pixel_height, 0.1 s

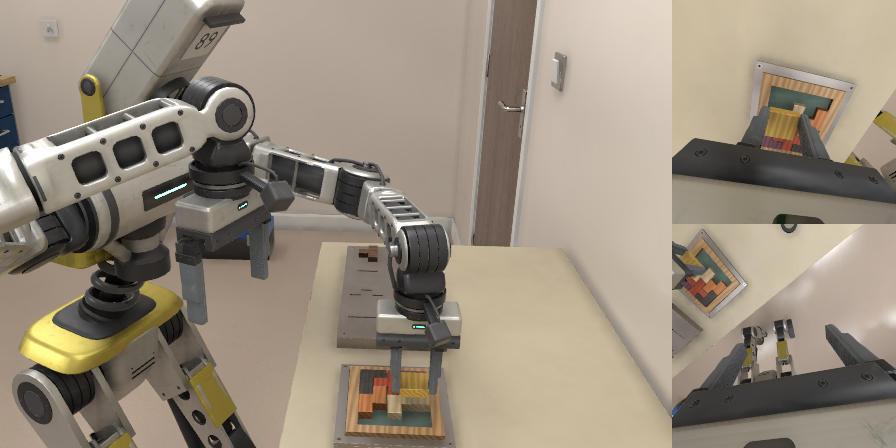R -122 347 659, 0 100 0, -46 0 -89, 110. L 111 548 757, 0 100 1, -100 0 7, 40. Base. Camera 620, 0 37 93, 100 0 0

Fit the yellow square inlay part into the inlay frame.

R230288273 L417395063499500499492 B500500500
